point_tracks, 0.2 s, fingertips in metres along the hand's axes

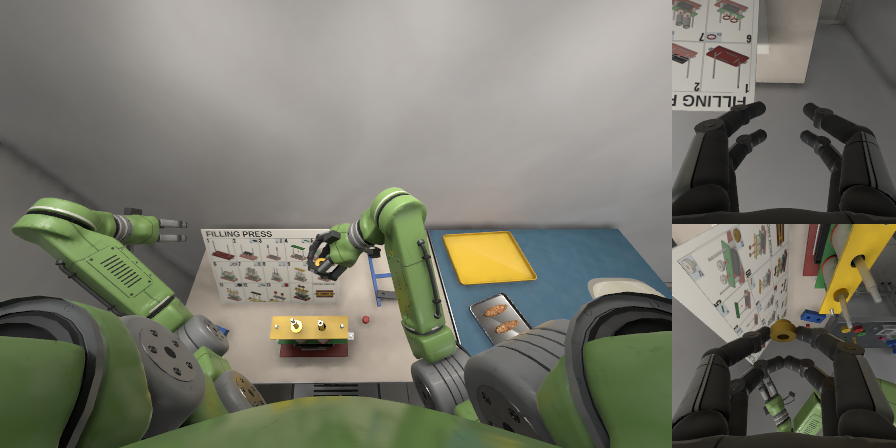R -48 94 556, -62 44 65, 1 83 -55, 23, tips 19 -20 146, 18 19 146, -18 6 142, -18 -7 142. L -462 23 626, -1 8 100, -100 0 -1, 41, tips 18 29 147, 18 -29 147, -18 -29 146, -18 29 146. Base. Camera 1683, 0 -56 -83
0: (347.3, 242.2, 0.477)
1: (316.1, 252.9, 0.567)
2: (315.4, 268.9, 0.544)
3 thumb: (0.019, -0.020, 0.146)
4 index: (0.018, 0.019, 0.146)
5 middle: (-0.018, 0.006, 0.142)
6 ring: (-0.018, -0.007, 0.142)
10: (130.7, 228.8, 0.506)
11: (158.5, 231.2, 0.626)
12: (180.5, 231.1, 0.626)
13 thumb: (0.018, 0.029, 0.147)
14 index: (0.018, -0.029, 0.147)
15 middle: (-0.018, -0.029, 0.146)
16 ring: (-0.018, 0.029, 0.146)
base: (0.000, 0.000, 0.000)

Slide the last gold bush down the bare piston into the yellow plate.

0: (348.6, 271.8, 0.451)
1: (315.4, 281.9, 0.536)
2: (315.0, 293.7, 0.520)
3 thumb: (0.019, -0.009, 0.142)
4 index: (0.018, 0.003, 0.140)
5 middle: (-0.018, 0.004, 0.141)
6 ring: (-0.018, -0.004, 0.141)
10: (130.7, 228.8, 0.506)
11: (158.4, 231.1, 0.626)
12: (180.5, 231.0, 0.626)
13 thumb: (0.018, 0.028, 0.147)
14 index: (0.018, -0.028, 0.147)
15 middle: (-0.018, -0.028, 0.146)
16 ring: (-0.018, 0.028, 0.146)
